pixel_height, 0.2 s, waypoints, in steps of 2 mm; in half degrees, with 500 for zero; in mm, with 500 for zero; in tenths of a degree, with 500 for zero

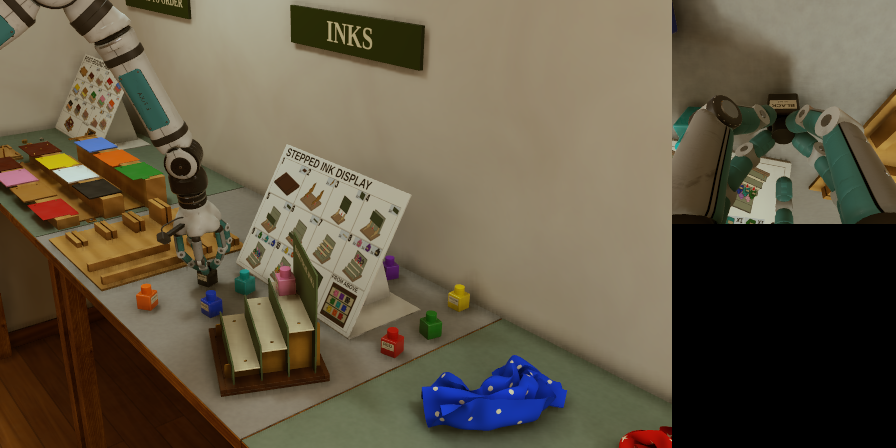R -281 704 1471, 9 99 14, -5 -14 99, 54, tips 0 -25 147, 16 -5 147, 9 12 148, -38 53 146, -15 -5 148. Base. Camera 1617, 0 38 92, 100 0 0

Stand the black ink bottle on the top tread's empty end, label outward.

R205260458500500500485t500500500i494503497m495494496r500500500l512506493 B500500500
